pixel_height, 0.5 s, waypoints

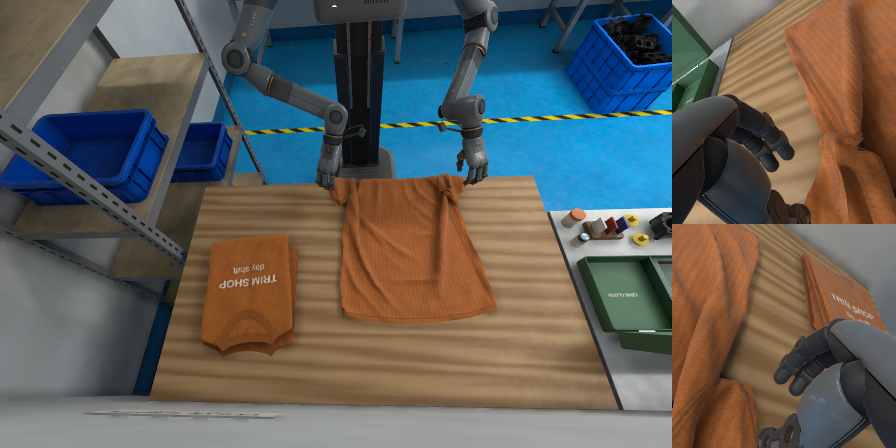R -76 869 655, 0 100 -2, -36 -2 -93, 41, tips 17 18 123, 26 76 124, 6 76 125, -15 76 121. L 375 871 652, -1 100 -1, -31 1 95, 41, tips 17 -18 123, 26 -76 124, 6 -76 124, -15 -76 121. Base. Camera 957, -7 87 48, 100 8 0

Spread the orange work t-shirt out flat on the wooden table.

R331184070503538499499t500500500i500500500m500500500r500499500 L465178069503466501499t500500500i500500500m500500500r500500500 B500500500
